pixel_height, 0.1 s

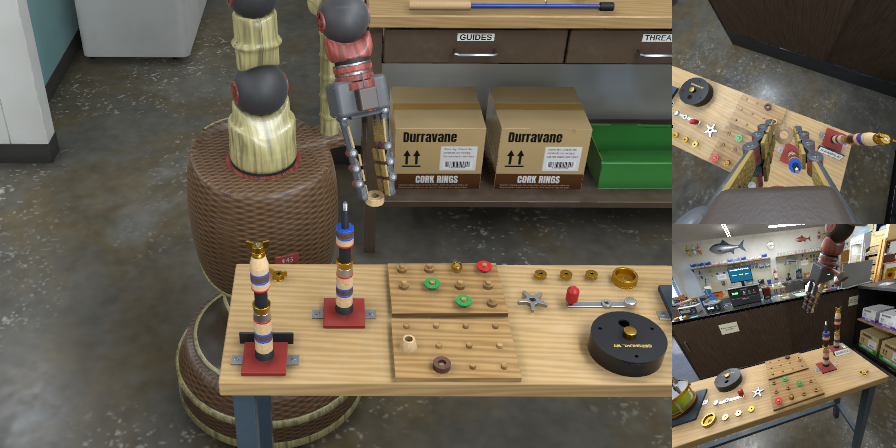R 65 817 1230, 19 89 -42, -91 0 -41, 30. Base. Camera 1153, 0 59 81, 100 0 0

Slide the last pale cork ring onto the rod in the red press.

R356179326501505500491 B500500500
